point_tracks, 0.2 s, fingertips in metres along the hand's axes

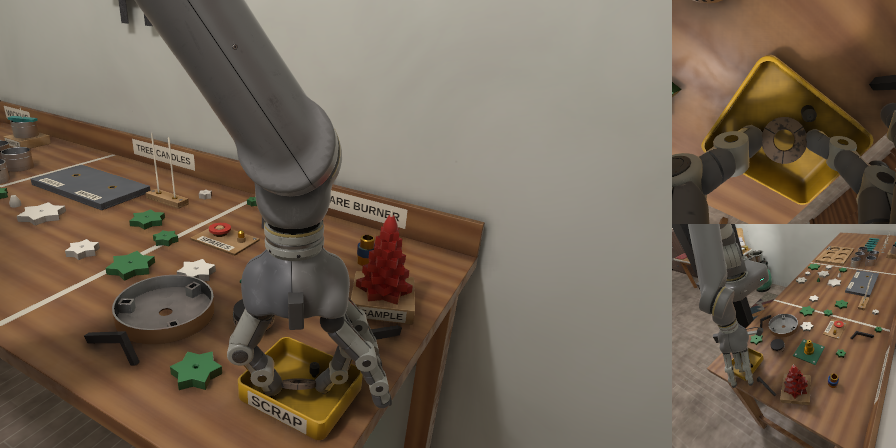R -44 181 568, -1 90 43, 100 -2 8, 37, tips 0 -31 175, 30 94 177, 0 29 179, -30 95 176. Camera 1239, 5 -90 -43
0: (295.0, 291.2, 0.516)
1: (272.9, 377.9, 0.566)
2: (321.5, 375.5, 0.570)
3 thumb: (0.000, -0.031, 0.175)
4 index: (0.030, 0.094, 0.177)
5 middle: (0.000, 0.029, 0.179)
6 ring: (-0.030, 0.095, 0.176)

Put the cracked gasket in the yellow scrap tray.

0: (294.7, 291.2, 0.516)
1: (270.4, 378.1, 0.565)
2: (323.9, 375.3, 0.570)
3 thumb: (0.000, -0.036, 0.175)
5 middle: (0.000, 0.031, 0.178)
